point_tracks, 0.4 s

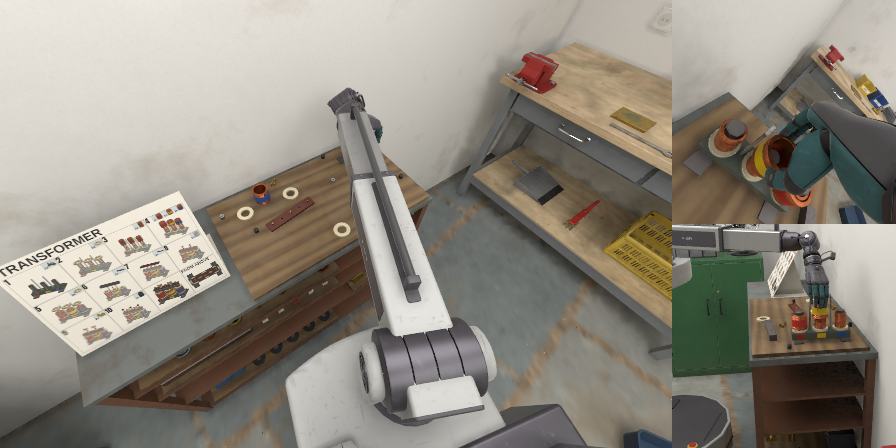R 106 -305 1044, 0 57 82, 78 -52 35, 50, tips 15 14 122, 20 78 123, 4 80 123, -12 72 120, -27 73 108. Base. Camera 837, 0 -57 -82
0: (366.9, 110.4, 0.945)
1: (356.9, 143.6, 1.032)
2: (371.1, 135.8, 1.056)
3: (0.015, 0.014, 0.122)
4: (0.020, 0.078, 0.123)
5: (0.004, 0.080, 0.123)
6: (-0.012, 0.072, 0.120)
7: (-0.027, 0.073, 0.108)
base: (0.000, 0.000, 0.000)

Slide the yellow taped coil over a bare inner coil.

0: (366.1, 119.2, 0.973)
1: (357.9, 149.9, 1.062)
2: (368.8, 143.8, 1.082)
3: (0.015, 0.032, 0.118)
4: (0.020, 0.065, 0.121)
5: (0.004, 0.072, 0.122)
6: (-0.012, 0.071, 0.119)
